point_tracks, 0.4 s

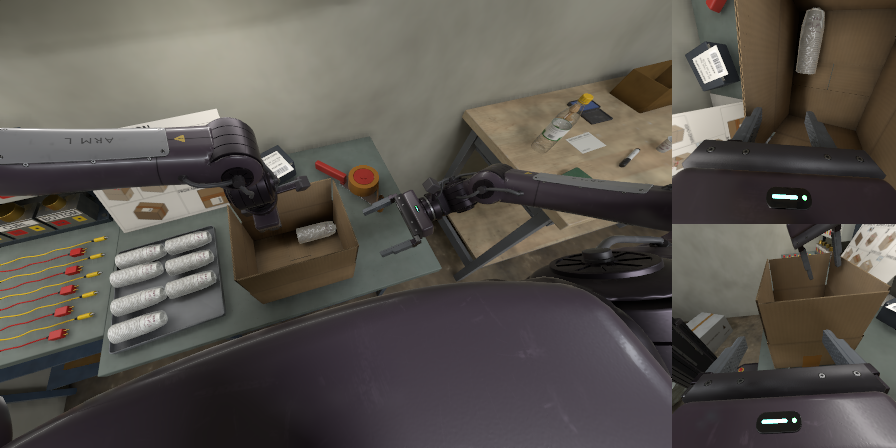R 99 17 595, -90 40 16, -29 -83 48, 110. L -161 -27 602, -10 17 98, 26 95 -14, 62. Base. Head -17 60. Camera 716, 0 -49 -87
0: (421.9, 209.9, 0.576)
1: (385.4, 253.5, 0.564)
2: (366.0, 208.9, 0.626)
10: (260.4, 199.5, 0.484)
11: (274.1, 227.9, 0.596)
12: (266.6, 196.8, 0.608)
base: (0.000, 0.000, 0.000)
head: (-0.302, 1.049)

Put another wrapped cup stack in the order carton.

0: (421.9, 210.0, 0.576)
1: (385.4, 253.6, 0.564)
2: (366.0, 209.0, 0.626)
10: (198.5, 201.1, 0.422)
11: (225.7, 239.0, 0.525)
12: (219.8, 204.9, 0.546)
